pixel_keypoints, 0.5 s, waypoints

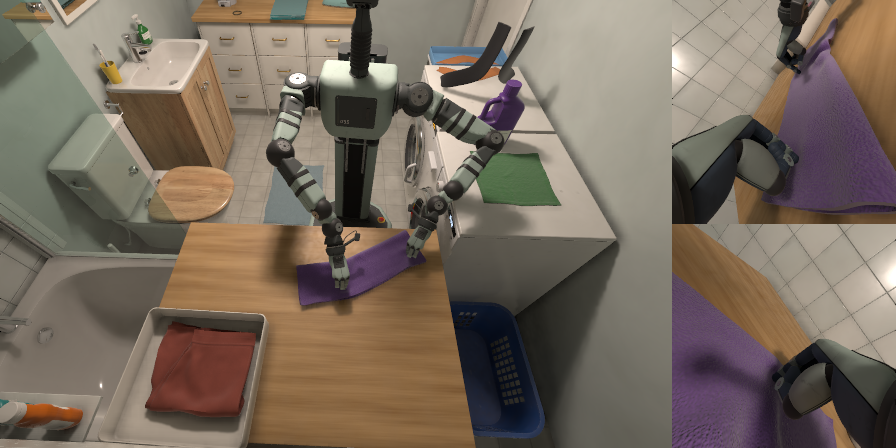R 27 207 1061, 5 78 62, 18 60 -78, 0, tips 18 37 67, 14 44 106, 5 37 63, -8 34 56. L 261 110 1136, -15 75 64, 53 -48 69, 0, tips 18 -37 68, 16 -33 101, 5 -36 63, -9 -33 56. Base. Camera 1821, 0 -58 -81

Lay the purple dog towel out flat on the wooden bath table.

R497546485498580490499590482t500500500i500497499m500500500r500500500 L581507501573541504570547498t500500500i500502499m500500500r500500500 B500500500
